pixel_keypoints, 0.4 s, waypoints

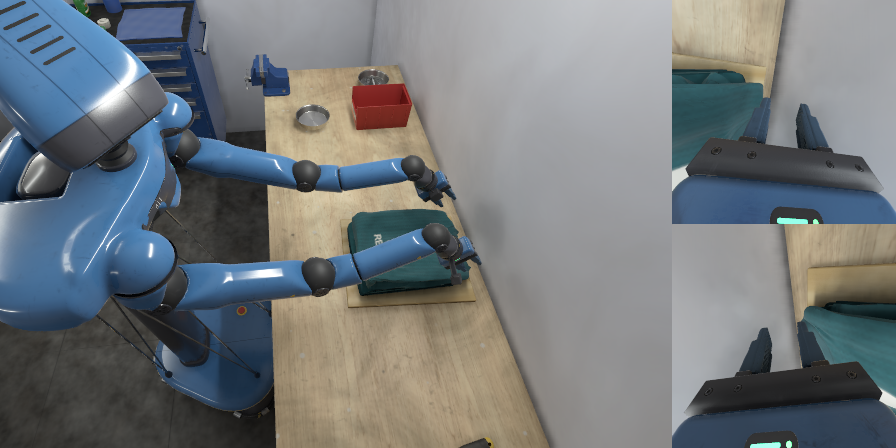R 397 116 1119, 64 36 68, -76 47 45, 38. L 368 -84 1262, 64 36 68, 75 -48 -46, 38. Base. Camera 1991, 3 -58 -81

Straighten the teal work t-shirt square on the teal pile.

R614537499 L590437499 B500500500
